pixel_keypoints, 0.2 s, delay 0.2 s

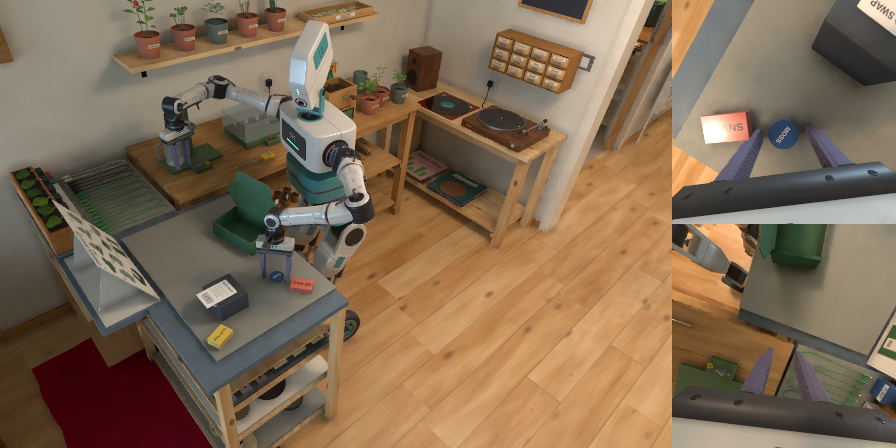R -632 -248 1965, -5 77 63, -59 49 -64, 40. L -220 191 1760, -5 83 56, -99 -10 6, 78. Base. Camera 1307, 5 -77 -63

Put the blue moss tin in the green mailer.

R342371500353405500341413500 L439539502432576502448579503 B500500500
